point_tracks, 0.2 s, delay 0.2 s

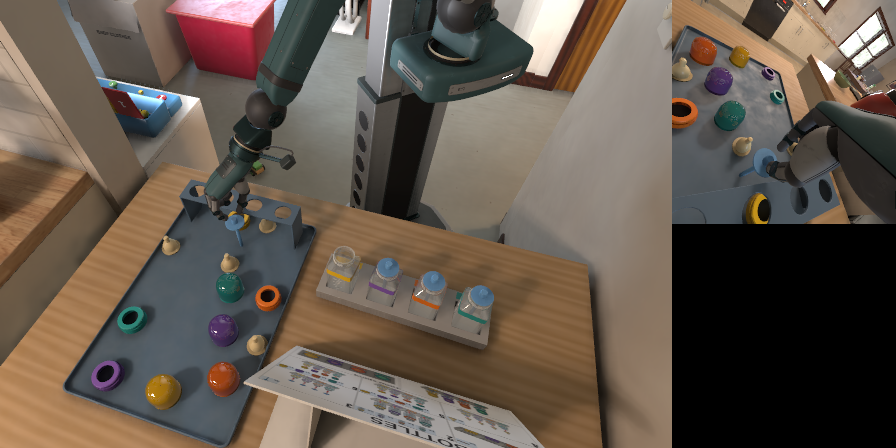R -220 -25 866, -4 61 79, -81 44 -39, 9, tips 15 30 124, 15 64 125, 6 44 74. Base. Camera 812, 2 -60 -80
0: (220.8, 170.8, 0.771)
1: (237.0, 208.5, 0.871)
2: (224.7, 214.3, 0.860)
3: (0.015, 0.030, 0.124)
4: (0.015, 0.064, 0.125)
5: (0.006, 0.044, 0.074)
base: (0.000, 0.000, 0.000)

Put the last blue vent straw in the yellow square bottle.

0: (222.9, 177.2, 0.786)
1: (237.2, 214.2, 0.885)
2: (228.0, 218.6, 0.876)
3: (0.015, 0.034, 0.124)
4: (0.016, 0.058, 0.125)
